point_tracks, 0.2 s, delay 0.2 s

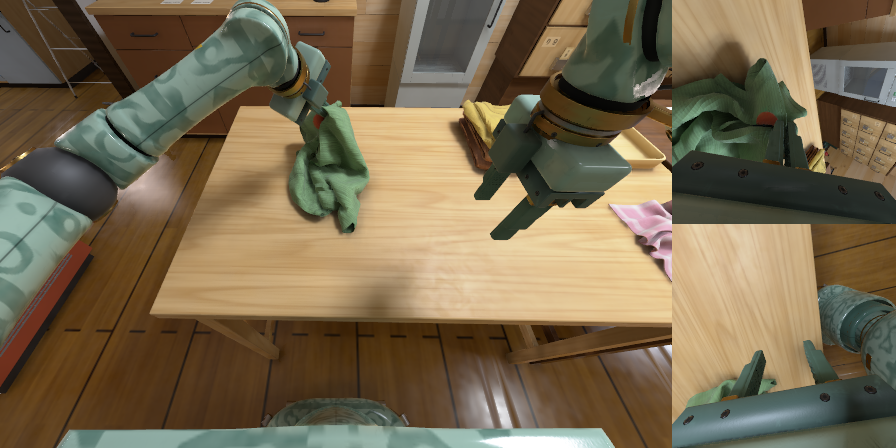R 203 -17 314, -2 58 82, 0 82 -58, 54. L -28 -239 507, 35 -5 94, 50 -84 -23, 4. Base. Head 0 55. Camera 410, 0 -57 -82
0: (567.3, 124.9, 0.216)
1: (483.5, 188.4, 0.335)
2: (504.7, 233.9, 0.293)
10: (291.6, 78.1, 0.394)
11: (324.1, 101.8, 0.504)
12: (318.5, 112.7, 0.509)
base: (0.000, 0.000, 0.000)
head: (-0.002, 0.962)

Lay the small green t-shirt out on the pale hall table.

0: (567.4, 125.0, 0.216)
1: (483.5, 188.5, 0.335)
2: (504.8, 234.0, 0.293)
10: (297.2, 96.2, 0.454)
11: (325.3, 111.7, 0.563)
12: (320.5, 121.3, 0.569)
